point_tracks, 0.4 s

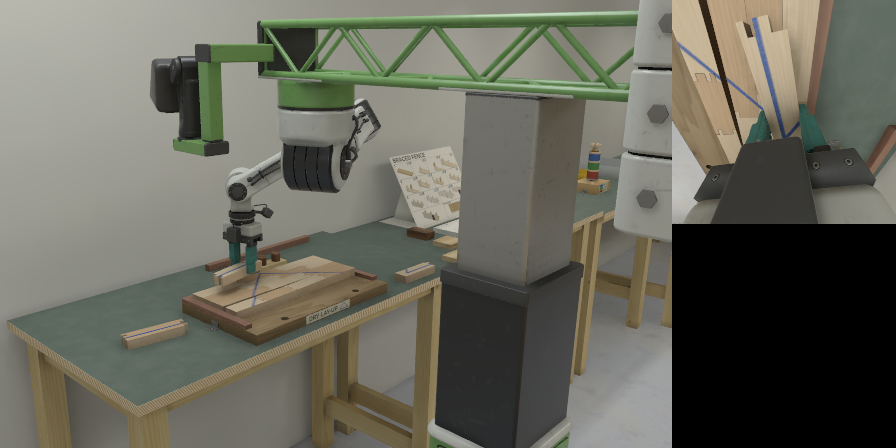R -245 112 1784, -1 97 26, -85 -14 50, 41. Base. Camera 677, 1 -97 -26
0: (241.3, 221.7, 1.753)
1: (251.5, 267.6, 1.769)
2: (233.4, 263.6, 1.799)
base: (0.000, 0.000, 0.000)

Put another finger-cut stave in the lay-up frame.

0: (285.8, 219.3, 1.777)
1: (293.4, 264.5, 1.794)
2: (278.8, 260.7, 1.823)
